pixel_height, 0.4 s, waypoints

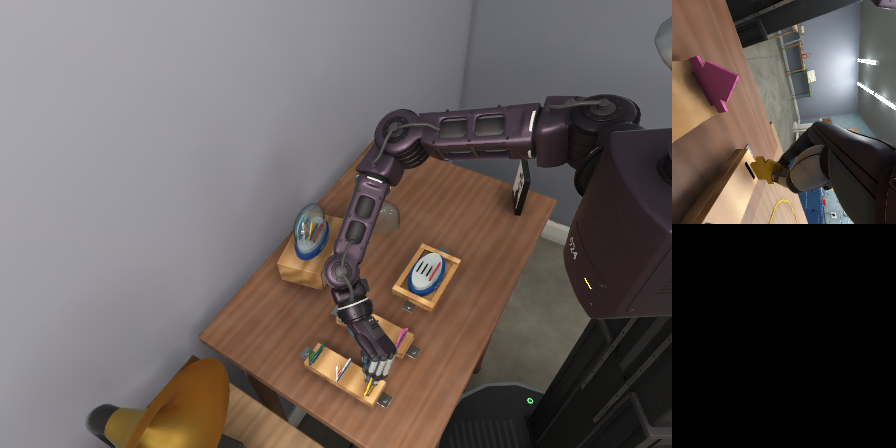R -7 835 354, -24 81 -53, 82 -13 -56, 0, tips 13 34 104, 14 45 106, 5 37 57, -9 34 51, -18 34 46. Base. Camera 901, -6 75 65, 100 9 0

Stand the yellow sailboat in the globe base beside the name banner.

R371375075500500500501t501507498i501492497m500500500r500500500l500500500 B500500500
